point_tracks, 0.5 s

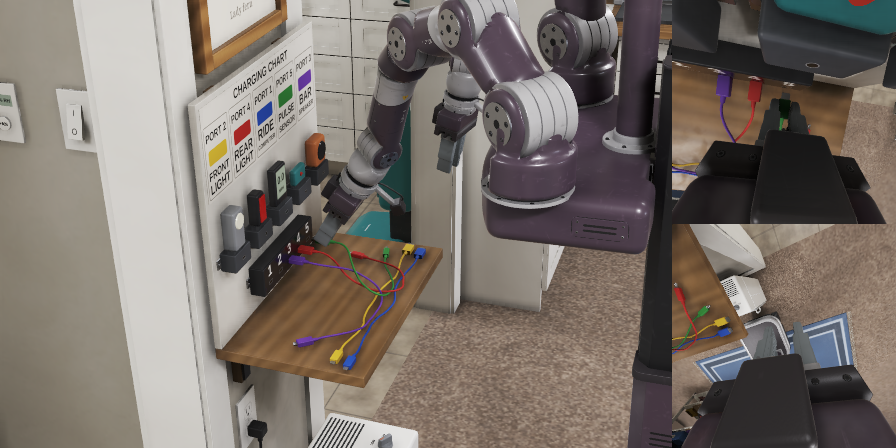R 227 -124 2082, -12 84 53, 52 -40 76, 27. L -20 20 1949, -43 70 57, 36 -44 82, 16. Base. Camera 983, -4 -89 -46
0: (458.2, 107.8, 2.019)
1: (442.4, 165.5, 2.065)
2: (452.5, 157.2, 2.100)
10: (352.7, 187.7, 1.880)
11: (328.1, 229.4, 1.963)
12: (321.0, 237.8, 1.934)
base: (0.000, 0.000, 0.000)

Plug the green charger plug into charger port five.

0: (458.2, 107.8, 2.019)
1: (442.4, 165.6, 2.065)
2: (452.4, 157.2, 2.100)
10: (346.0, 187.4, 1.885)
11: (319.6, 230.5, 1.961)
12: (315.6, 235.3, 1.945)
